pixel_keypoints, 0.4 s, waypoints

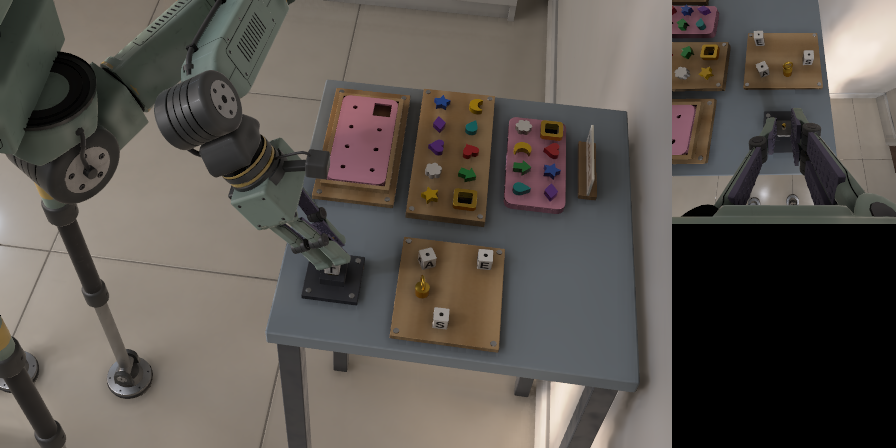R -8 26 1112, 55 59 59, -17 77 -61, 17. Camera 1781, -1 -62 -79

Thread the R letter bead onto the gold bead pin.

R433439500496506504489557496
